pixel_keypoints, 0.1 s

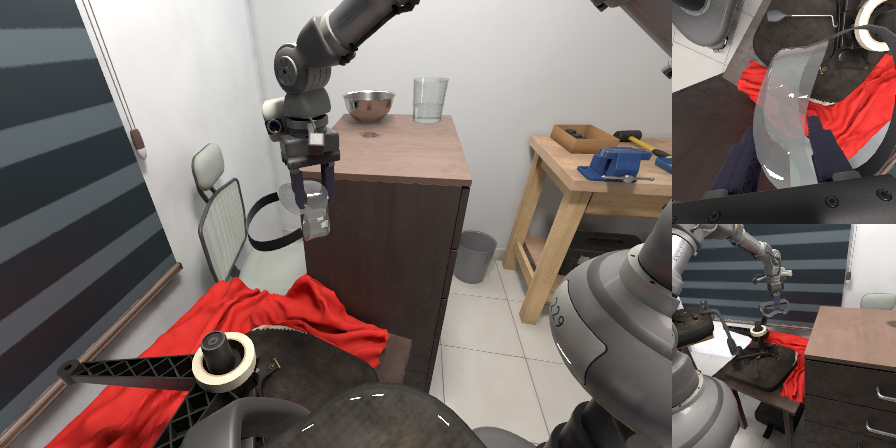R -42 -51 607, 4 85 53, -92 24 -31, 47. Camera 1434, -4 -85 -53

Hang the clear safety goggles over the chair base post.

R449412466472496469442508469
